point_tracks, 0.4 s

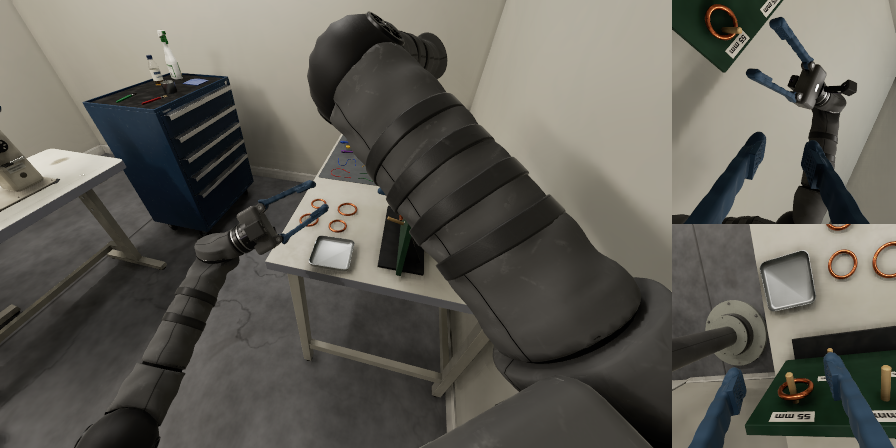R 126 -104 649, -15 84 52, 24 -48 84, 85. L -44 -54 557, 87 -48 -12, -49 -87 -7, 40. Camera 634, 0 -74 -67
0: (400.7, 130.2, 0.586)
1: (385.1, 188.4, 0.605)
2: (388.3, 173.4, 0.693)
10: (266.0, 224.3, 0.571)
11: (307.0, 184.4, 0.555)
12: (321.0, 209.5, 0.559)

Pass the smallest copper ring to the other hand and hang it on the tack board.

0: (398.5, 123.1, 0.578)
1: (382.7, 182.3, 0.596)
2: (386.2, 168.0, 0.685)
